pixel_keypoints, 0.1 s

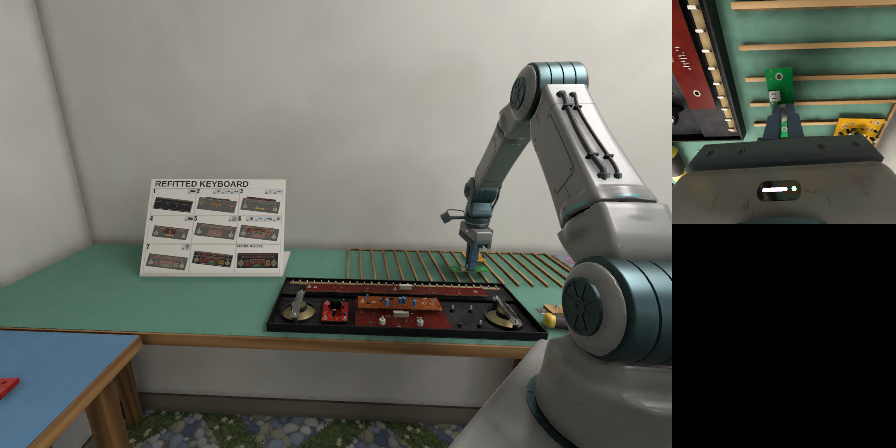R 397 120 959, 0 95 31, -2 -31 95, 8. Base. Camera 445, 1 -95 -30

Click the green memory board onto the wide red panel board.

R635486463631548468629544460 B500500500
